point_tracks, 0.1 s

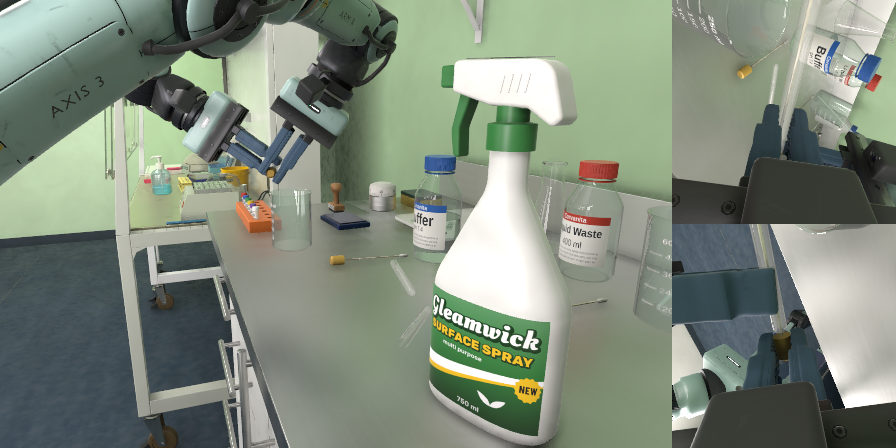R -89 -78 673, -57 76 31, 82 54 18, 13. L -101 -91 720, 82 57 8, 57 -80 -18, 10. Camera 240, -1 -97 -25
0: (319.7, 97.0, 0.636)
1: (262.6, 161.6, 0.670)
2: (282.2, 174.7, 0.676)
10: (202.4, 117.1, 0.710)
11: (274.2, 155.0, 0.717)
12: (263.4, 171.3, 0.723)

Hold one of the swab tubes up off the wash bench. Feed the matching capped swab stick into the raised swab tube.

0: (317.4, 96.2, 0.653)
1: (265.6, 161.8, 0.688)
2: (277.2, 169.6, 0.691)
10: (202.3, 117.0, 0.710)
11: (272.3, 157.6, 0.718)
12: (265.1, 168.6, 0.722)
